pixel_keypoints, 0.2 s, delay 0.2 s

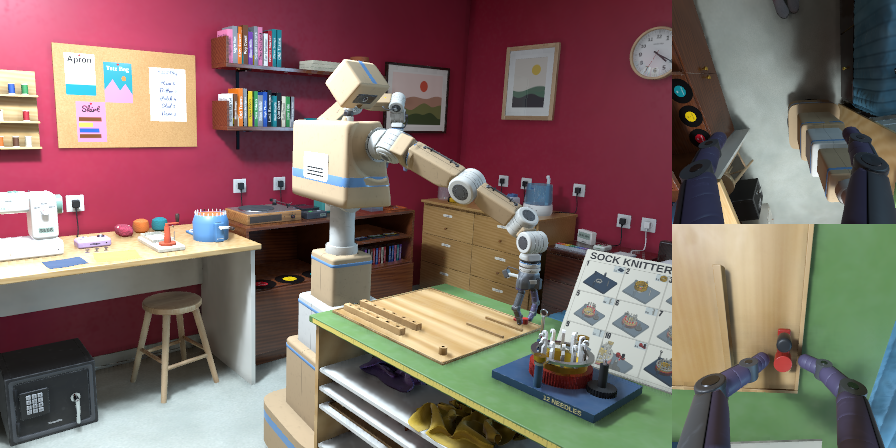R 569 285 1666, -2 98 19, 80 -10 60, 32, tips 0 -25 146, 0 24 146. L 278 -266 2578, -3 98 19, 50 18 -85, 126, tips 0 75 146, 0 -74 147. Base. Camera 1380, 2 -98 -19

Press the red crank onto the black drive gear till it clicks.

R690582500683641504690638496t500506500i500495500 L559375500568416500549412500 B500500500
